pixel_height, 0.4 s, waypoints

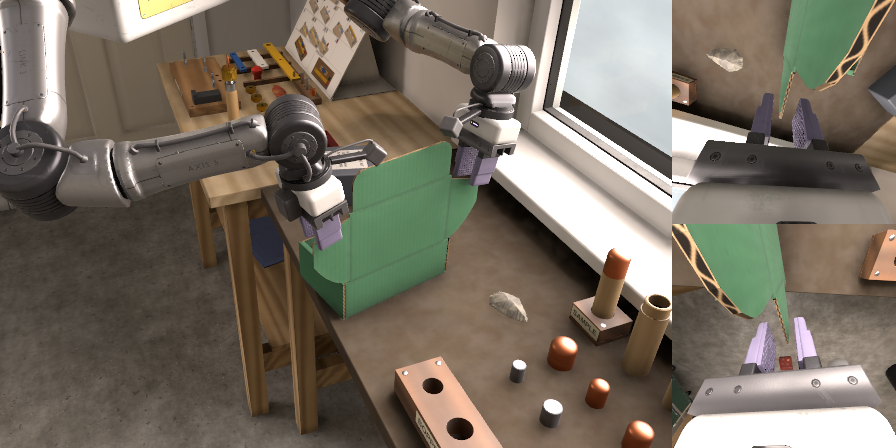R -26 546 756, 17 98 12, 55 1 -84, 26. L 217 547 916, -17 98 -12, -55 0 84, 26. Base. Camera 738, -1 58 82, 100 1 0

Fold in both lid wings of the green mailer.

R324240172500500500493 L468183171501500500493 B500500500
